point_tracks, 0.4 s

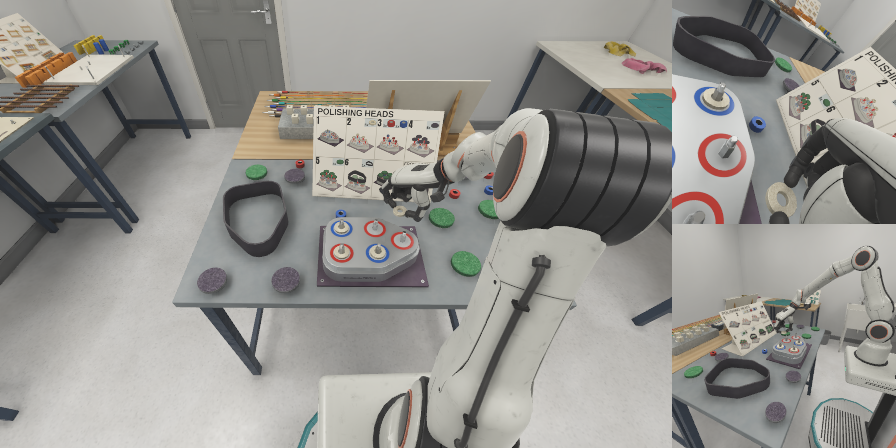R 197 -37 873, 0 66 76, -72 -53 45, 19, tips 24 39 154, 25 95 156, 9 64 92, -14 60 82, -31 59 74. Base. Camera 713, 0 -66 -75
0: (407.5, 180.6, 0.783)
1: (405.1, 214.1, 0.865)
2: (394.6, 207.7, 0.882)
3: (0.024, 0.039, 0.154)
4: (0.025, 0.095, 0.156)
5: (0.009, 0.064, 0.092)
6: (-0.014, 0.060, 0.082)
7: (-0.031, 0.059, 0.074)
base: (0.000, 0.000, 0.000)

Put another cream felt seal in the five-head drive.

0: (413.3, 191.4, 0.705)
1: (407.4, 226.4, 0.789)
2: (401.4, 221.0, 0.802)
3: (0.024, 0.042, 0.154)
4: (0.025, 0.092, 0.155)
5: (0.009, 0.063, 0.092)
6: (-0.015, 0.060, 0.082)
7: (-0.030, 0.058, 0.075)
